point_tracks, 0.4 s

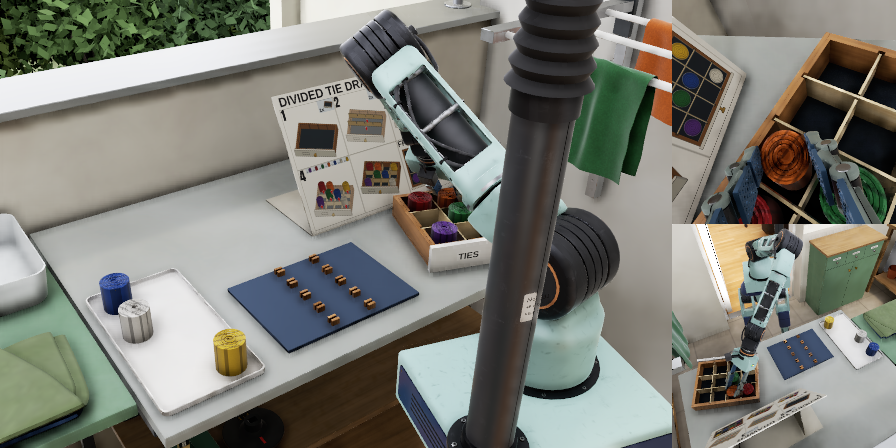R 241 -74 1568, 31 37 87, 87 26 -42, 45. Base. Camera 816, 1 -86 -51
0: (436.6, 163.8, 1.463)
1: (433.3, 185.0, 1.581)
2: (461.4, 192.3, 1.554)
base: (0.000, 0.000, 0.000)

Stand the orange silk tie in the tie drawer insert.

0: (436.5, 164.1, 1.463)
1: (428.3, 184.0, 1.587)
2: (466.4, 194.0, 1.550)
